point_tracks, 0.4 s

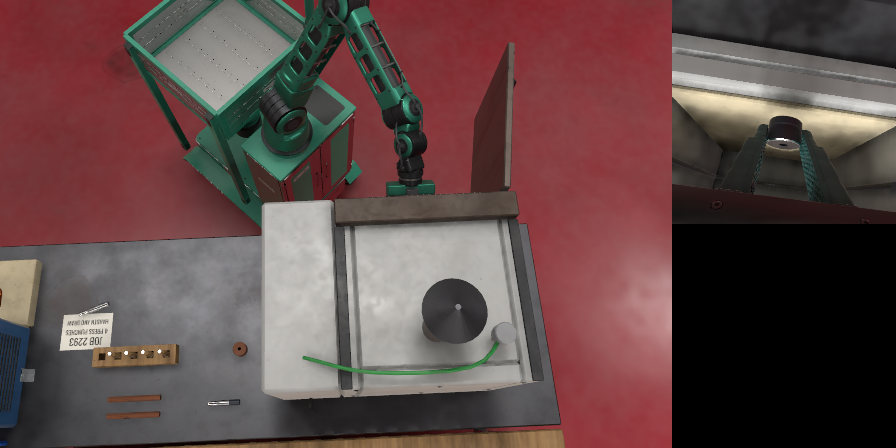R 210 42 1552, 4 94 35, 100 -5 1, 40. Camera 1632, -1 -33 -94
0: (409.2, 197.5, 1.510)
1: (398.5, 238.3, 1.552)
2: (419.4, 237.3, 1.553)

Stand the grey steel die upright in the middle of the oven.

0: (411.8, 229.9, 1.483)
1: (407.7, 270.3, 1.525)
2: (414.9, 270.0, 1.525)
